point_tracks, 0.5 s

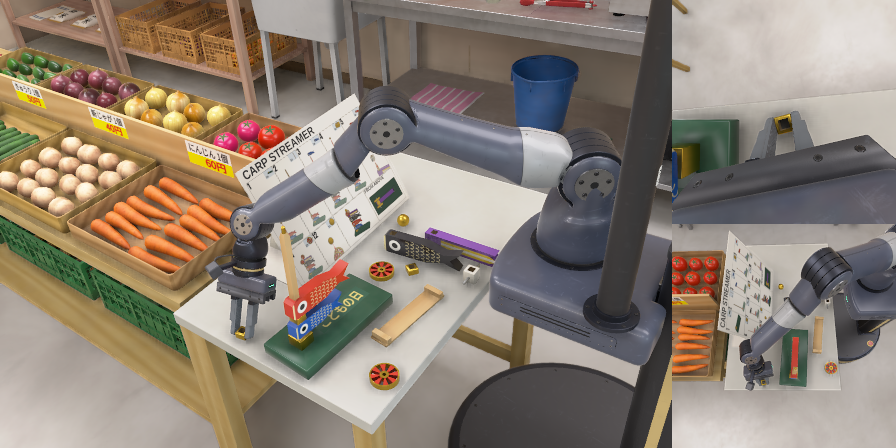R -188 213 1328, -11 97 20, -89 -19 42, 23. Base. Camera 948, -10 -80 -59
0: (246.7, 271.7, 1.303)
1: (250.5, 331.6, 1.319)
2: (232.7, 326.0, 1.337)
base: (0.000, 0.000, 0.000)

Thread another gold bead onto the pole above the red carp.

0: (245.3, 263.7, 1.293)
1: (244.3, 322.7, 1.313)
2: (235.7, 320.1, 1.321)
